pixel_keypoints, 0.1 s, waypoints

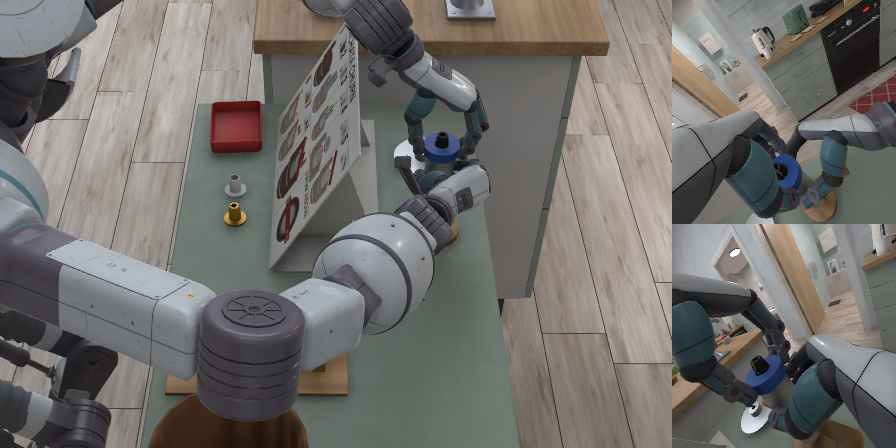R 178 -85 1689, -23 -24 94, 96 -19 19, 41, tips 24 26 153, 30 87 154, 6 88 154. L 176 -130 1647, -1 73 68, -100 -4 2, 49, tips 22 -21 153, 31 -91 155, 5 -91 155. Base. Camera 2013, 0 -72 -70

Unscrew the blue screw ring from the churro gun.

R627450504589433504615426503t503550480i499467488m500482494 L613292500594390493619372508t505450483i499534489m501519494 B500500500
